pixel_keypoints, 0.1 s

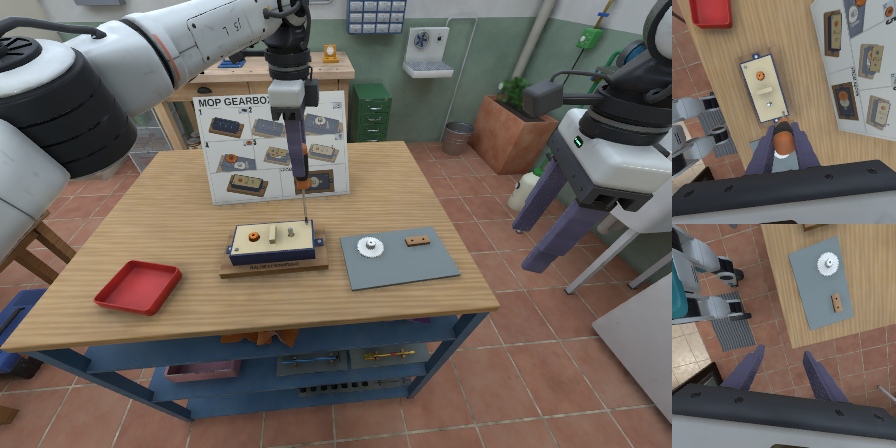R 282 26 374, 0 71 70, 31 -67 68, 71. L -75 -121 529, 0 72 70, 3 -70 72, 29. Camera 1370, 0 -71 -70

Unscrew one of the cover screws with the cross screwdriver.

R746420500 L457321500467407480461414523
